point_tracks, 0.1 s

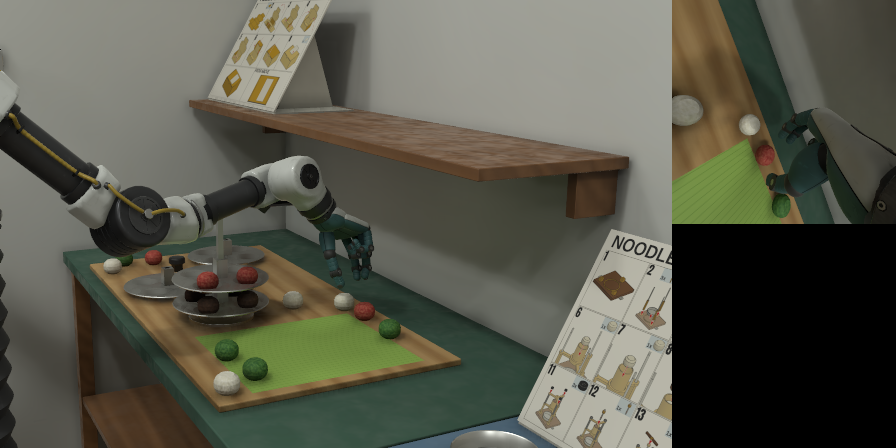R 26 96 1623, 25 97 2, 56 -16 81, 52, tips 15 13 125, 24 80 125, 6 80 125, -10 41 66, -22 39 59. Base. Camera 540, 1 -98 -22
0: (333.0, 212.2, 1.621)
1: (338.2, 279.6, 1.594)
2: (359.9, 271.5, 1.652)
3: (0.015, 0.013, 0.125)
4: (0.024, 0.080, 0.125)
5: (0.006, 0.080, 0.125)
6: (-0.010, 0.041, 0.066)
7: (-0.022, 0.039, 0.059)
base: (0.000, 0.000, 0.000)

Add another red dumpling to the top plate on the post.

0: (340.9, 220.4, 1.627)
1: (351.2, 286.8, 1.598)
2: (371.5, 277.6, 1.657)
4: (0.024, 0.079, 0.125)
6: (-0.010, 0.040, 0.066)
7: (-0.021, 0.039, 0.059)
